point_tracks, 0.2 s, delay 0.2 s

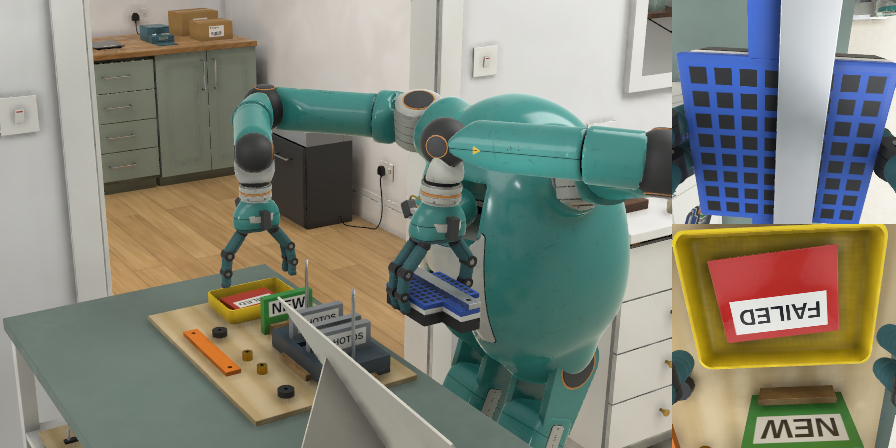R -146 92 1921, 1 94 33, 86 -18 48, 114, tips 0 -66 146, 12 64 146, -12 65 147. L 143 107 1525, -5 95 30, 87 -11 49, 95, tips 0 58 146, 12 -54 147, -12 -54 147. Base. Camera 797, 0 -95 -32
0: (255.2, 211.3, 1.881)
1: (225.1, 279.1, 1.889)
2: (288.7, 264.8, 1.953)
3: (0.000, -0.066, 0.146)
4: (0.012, 0.064, 0.146)
5: (-0.012, 0.065, 0.147)
10: (437.6, 218.1, 1.488)
11: (462.1, 289.4, 1.553)
12: (398.7, 300.3, 1.497)
13: (0.000, 0.058, 0.146)
14: (0.012, -0.054, 0.147)
15: (-0.012, -0.054, 0.147)
base: (0.000, 0.000, 0.000)

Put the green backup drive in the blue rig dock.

0: (267.6, 187.4, 1.830)
1: (236.6, 257.2, 1.837)
2: (301.7, 243.2, 1.902)
4: (0.012, 0.065, 0.146)
10: (437.6, 217.8, 1.488)
11: (458.2, 289.8, 1.549)
12: (402.9, 299.3, 1.500)
13: (0.000, 0.045, 0.147)
14: (0.012, -0.045, 0.147)
15: (-0.012, -0.044, 0.147)
